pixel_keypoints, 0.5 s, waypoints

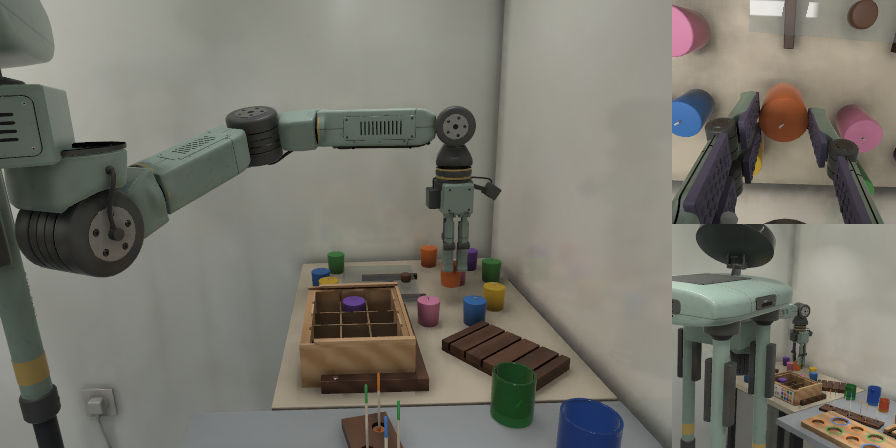R 218 64 880, 4 97 26, -2 -26 97, 37. Base. Camera 386, -4 -96 -26

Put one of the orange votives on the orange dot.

R594424440599529445587517441 B500500500
